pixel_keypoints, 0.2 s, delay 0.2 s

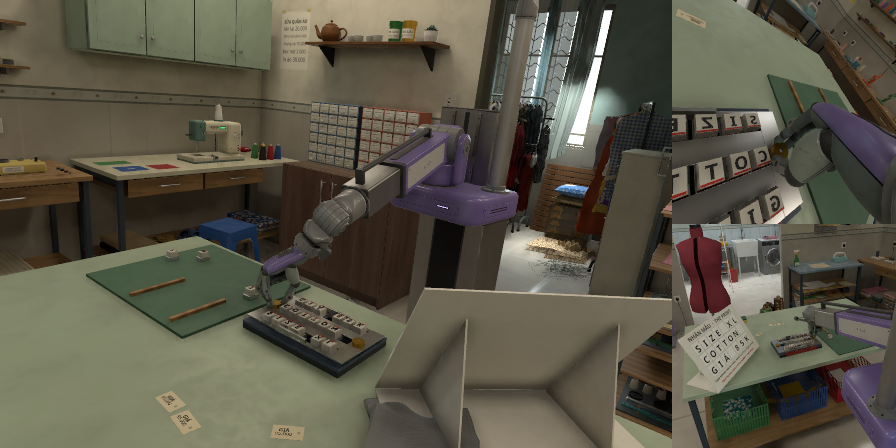R -136 178 1075, -8 96 27, -99 -5 -11, 16, tips 14 33 121, 24 63 122, 6 65 121, -8 28 65, -17 31 57. Base. Camera 518, 8 -96 -27

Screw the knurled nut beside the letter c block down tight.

R443539502449612505431613498t500499500i500501500m500501500r500500501l500500501
